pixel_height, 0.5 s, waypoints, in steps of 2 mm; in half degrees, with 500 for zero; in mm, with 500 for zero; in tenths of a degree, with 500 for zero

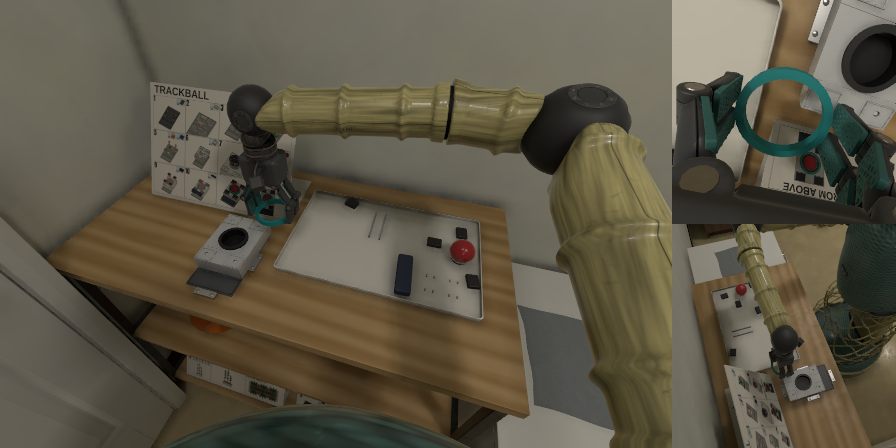R -143 471 527, 1 100 0, -96 1 30, 82. Base. Camera 1369, 0 70 71, 100 0 0

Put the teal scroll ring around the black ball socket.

R230226439500500501494 B500500500
